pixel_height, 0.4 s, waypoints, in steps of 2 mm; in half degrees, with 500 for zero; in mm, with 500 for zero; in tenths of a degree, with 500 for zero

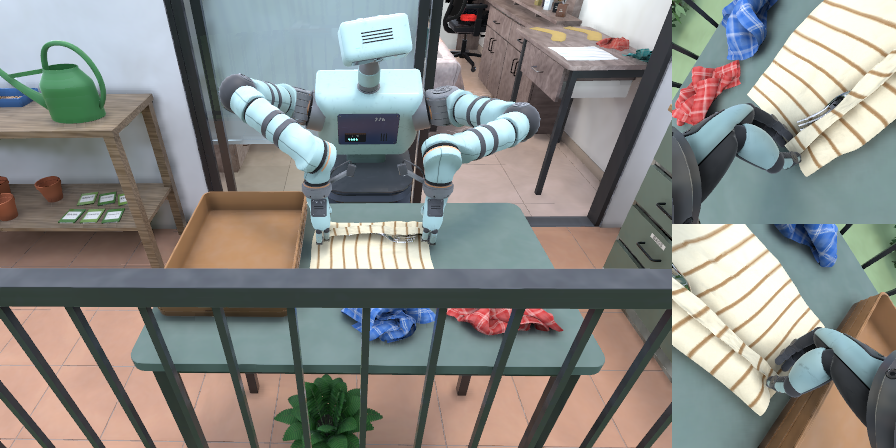R -41 618 816, 2 87 49, -4 49 -87, 19, tips 13 23 105, 18 55 106, 3 54 105. L 199 619 808, 2 87 49, 3 -49 87, 18, tips 13 -24 104, 18 -55 105, 4 -54 105. Base. Camera 1468, -1 59 81, 100 2 0

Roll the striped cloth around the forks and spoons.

R324229429490500500505t500498500i500503500m500504500 L425230429491500500506t500503500i500497500m500497500
